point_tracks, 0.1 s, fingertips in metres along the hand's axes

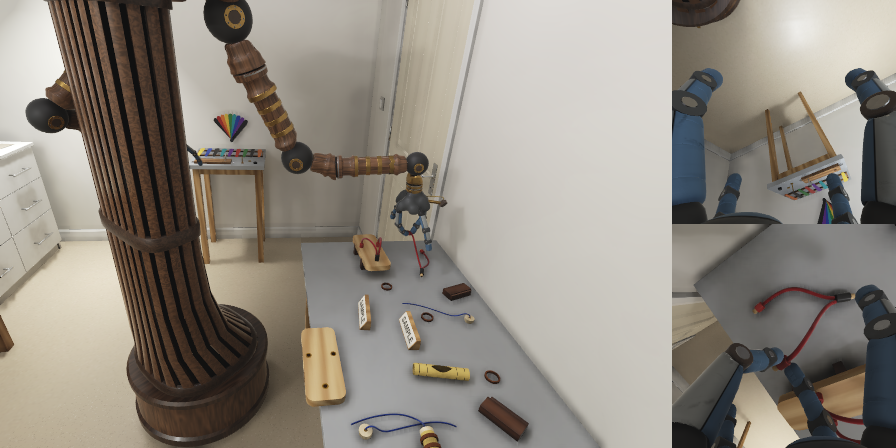R 288 28 1393, 3 84 54, -91 24 -34, 10, tips 0 -15 178, 120 0 175, 0 15 177, -122 0 175. L -763 -276 1697, -13 68 72, -92 20 -35, 195, tips 0 110 179, 110 0 179, 0 -110 179, -110 0 179. Base. Camera 757, 6 -89 -45
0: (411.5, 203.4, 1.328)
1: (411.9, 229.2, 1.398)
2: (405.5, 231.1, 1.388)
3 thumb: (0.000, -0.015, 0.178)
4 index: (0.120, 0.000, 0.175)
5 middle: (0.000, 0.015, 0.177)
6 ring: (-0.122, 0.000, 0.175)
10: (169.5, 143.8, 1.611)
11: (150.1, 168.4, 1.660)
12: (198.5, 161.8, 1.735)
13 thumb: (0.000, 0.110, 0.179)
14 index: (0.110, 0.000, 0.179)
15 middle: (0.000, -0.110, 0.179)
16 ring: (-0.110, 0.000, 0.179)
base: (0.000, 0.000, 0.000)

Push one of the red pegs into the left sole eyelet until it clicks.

0: (414.1, 188.8, 1.295)
1: (416.2, 216.1, 1.362)
2: (412.2, 217.9, 1.354)
3 thumb: (0.000, -0.007, 0.174)
4 index: (0.116, 0.000, 0.177)
5 middle: (0.000, 0.005, 0.172)
6 ring: (-0.119, 0.000, 0.175)
10: (169.6, 143.9, 1.611)
11: (150.2, 168.4, 1.660)
12: (198.6, 161.8, 1.735)
